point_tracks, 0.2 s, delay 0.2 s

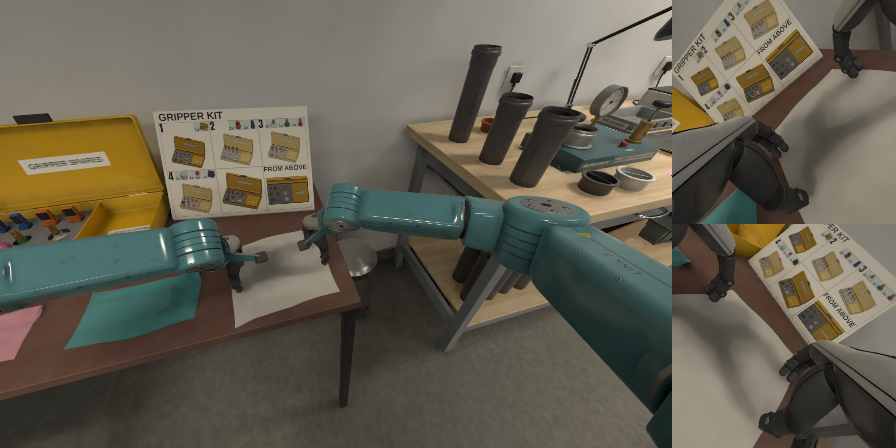R -46 65 641, 1 76 65, -48 -57 67, 60, tips 15 10 124, 21 84 126, 4 84 125. L -222 114 585, 0 76 65, 30 62 -73, 59, tips 15 -10 124, 21 -84 125, 4 -84 125. Base. Head -14 41. Camera 498, 0 -75 -66
0: (313.5, 211.2, 0.563)
1: (323.6, 259.8, 0.614)
2: (309.8, 239.5, 0.668)
3: (0.015, 0.010, 0.124)
4: (0.021, 0.084, 0.126)
5: (0.004, 0.084, 0.125)
10: (222.4, 234.4, 0.508)
11: (237.9, 287.0, 0.556)
12: (237.2, 260.5, 0.614)
13: (0.015, -0.010, 0.124)
14: (0.021, -0.084, 0.125)
15: (0.004, -0.084, 0.125)
base: (0.000, 0.000, 0.000)
head: (-0.250, 0.720)

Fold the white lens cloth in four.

0: (313.4, 214.1, 0.569)
1: (323.3, 262.1, 0.620)
2: (309.8, 241.7, 0.673)
3: (0.015, 0.009, 0.124)
5: (0.004, 0.085, 0.125)
10: (223.6, 237.5, 0.513)
11: (238.7, 289.3, 0.562)
12: (238.2, 262.8, 0.620)
head: (-0.252, 0.720)
